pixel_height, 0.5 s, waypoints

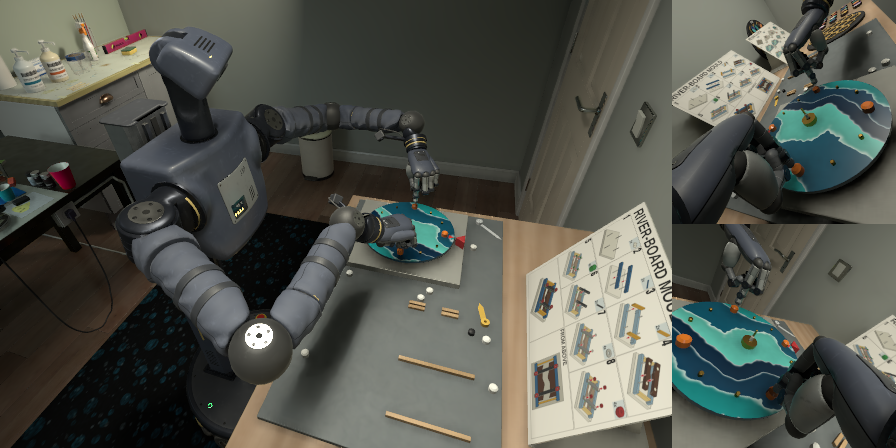R 125 653 696, 23 95 20, 86 -30 43, 0, tips 21 44 80, 18 46 124, 6 44 75, -10 40 66, -23 39 60. L 198 653 885, -2 95 -30, -18 29 94, 0, tips 21 -44 81, 18 -48 125, 6 -43 75, -10 -40 67, -22 -39 59. Base. Camera 742, -3 64 77, 100 5 0

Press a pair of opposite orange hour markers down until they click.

R400246081501500501500t500500500i500502500m500500500r500500500l500500500 L415199081500500500500t500500500i499500500m500500500r500500500l500500500 B500500500
